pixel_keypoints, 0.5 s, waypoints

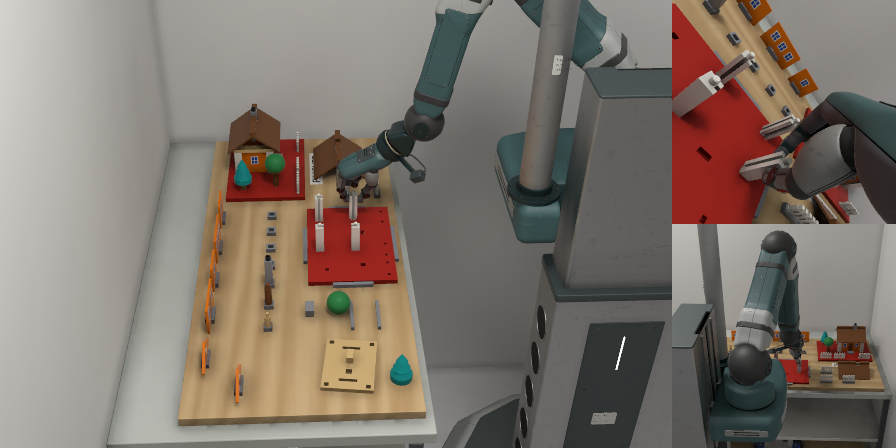R 36 -55 1822, -8 63 77, -100 -5 -7, 4, tips 15 33 124, 16 60 125, 6 44 69. Base. Camera 1118, -1 -81 -59

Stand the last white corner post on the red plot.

R522401502520463502512462502t501504499i500497499m500500500 B500500500
